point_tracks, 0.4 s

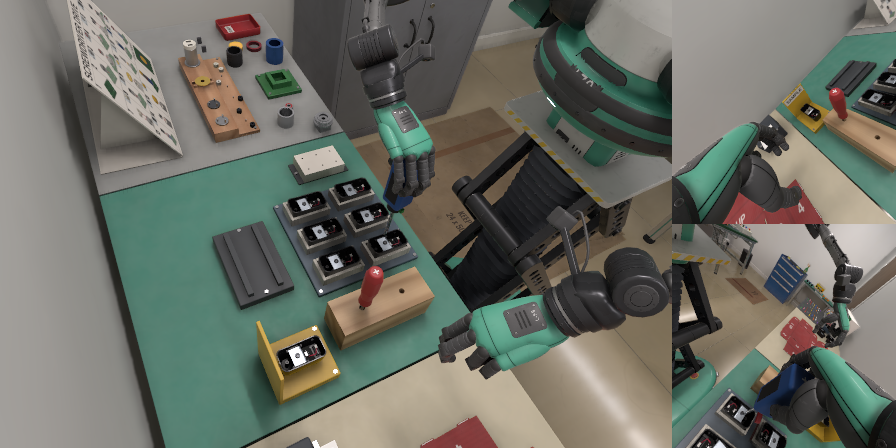R 122 -80 787, -4 66 75, 57 63 -53, 36, tips 14 21 124, 22 71 125, 4 73 125, -13 69 122, -27 67 109. L 189 168 625, -11 57 82, 97 -10 20, 54, tips 15 -12 124, 23 -81 125, 6 -81 126, -10 -40 66, -21 -40 59. Base. Camera 1584, 11 -59 -80
0: (416.9, 119.4, 0.697)
1: (394.7, 167.8, 0.802)
2: (415.7, 186.2, 0.773)
3: (0.014, 0.021, 0.124)
4: (0.022, 0.071, 0.125)
5: (0.004, 0.073, 0.125)
6: (-0.013, 0.069, 0.122)
7: (-0.027, 0.067, 0.109)
10: (509.0, 309.2, 0.527)
11: (495.8, 340.8, 0.632)
12: (447.0, 349.0, 0.617)
13: (0.015, -0.012, 0.124)
14: (0.023, -0.081, 0.125)
15: (0.006, -0.081, 0.126)
16: (-0.010, -0.040, 0.066)
17: (-0.021, -0.040, 0.059)
base: (0.000, 0.000, 0.000)

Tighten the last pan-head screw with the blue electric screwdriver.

0: (419.8, 125.9, 0.700)
1: (399.8, 175.9, 0.800)
2: (414.4, 189.8, 0.778)
3: (0.016, 0.062, 0.107)
4: (0.020, 0.047, 0.117)
5: (0.004, 0.059, 0.121)
6: (-0.012, 0.063, 0.120)
10: (509.3, 308.9, 0.527)
11: (496.0, 340.6, 0.632)
12: (447.2, 348.8, 0.617)
17: (-0.021, -0.040, 0.060)
